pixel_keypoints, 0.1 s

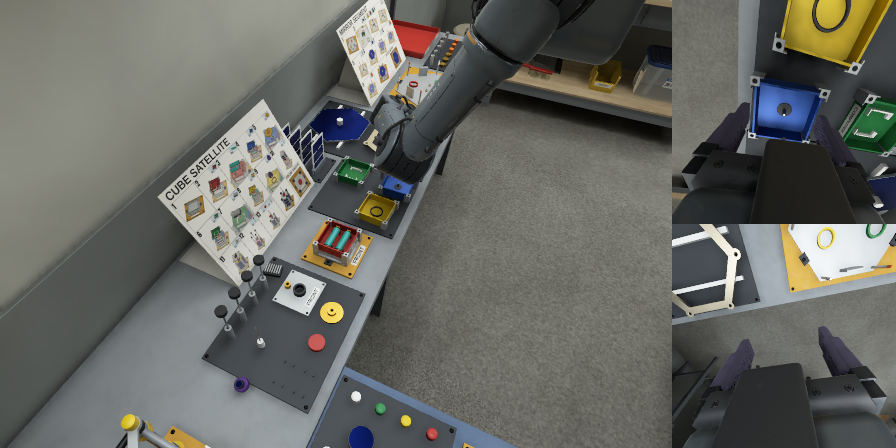R 444 -514 1288, 0 65 76, 43 -69 59, 94. L 194 -138 1192, 0 65 76, -92 -31 26, 93. Base. Camera 862, 0 -65 -76

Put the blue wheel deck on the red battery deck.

R643210500 L566391512544430511579445512
